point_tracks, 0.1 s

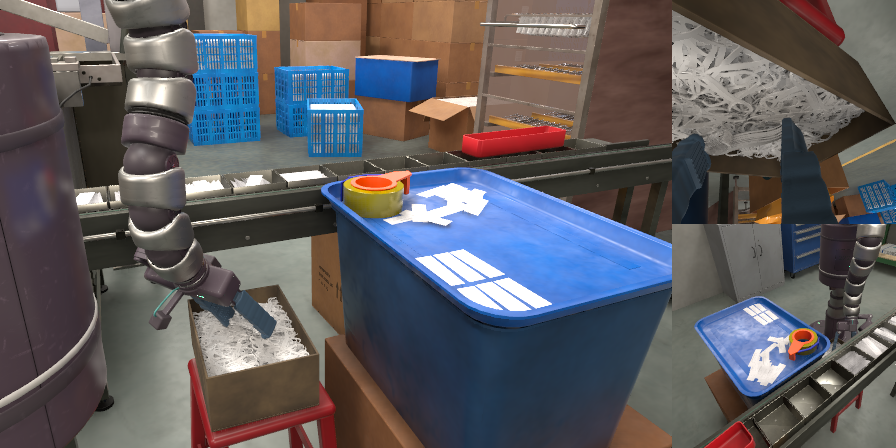R -210 184 1032, 19 55 81, -92 -20 35, 80. Camera 1056, 1 -93 -37
0: (205.2, 289.0, 0.934)
1: (250.6, 322.8, 1.015)
2: (207.9, 309.5, 1.049)

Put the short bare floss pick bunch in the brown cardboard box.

0: (205.4, 291.8, 0.936)
1: (249.8, 325.0, 1.017)
2: (209.0, 312.3, 1.050)
